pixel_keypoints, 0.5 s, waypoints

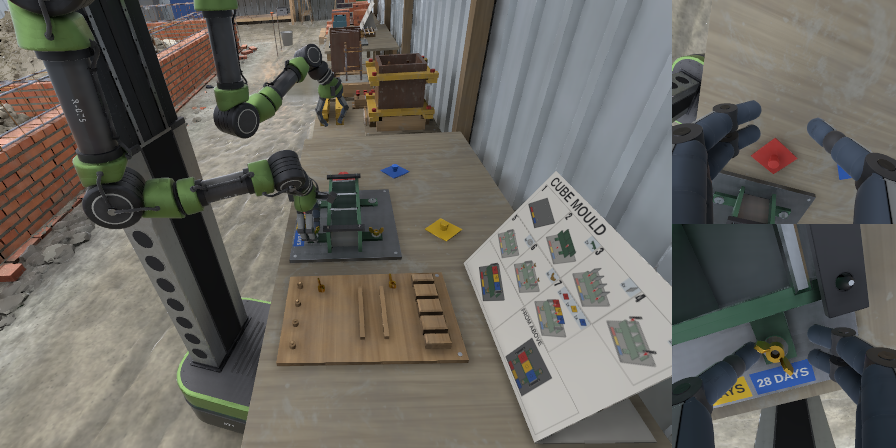R -61 19 977, 16 80 58, -22 60 -77, 39, tips 0 -28 145, 12 28 147, -12 28 146. L -13 -388 1322, 6 80 60, 97 -19 17, 39, tips 0 29 145, 12 -27 147, -12 -28 147. Base. Camera 1500, -6 -80 -60

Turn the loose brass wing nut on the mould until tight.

R461467466474511472467535464t500498500i500501500m500500500 L493295500t500501500i500500500m500500500 B500500500
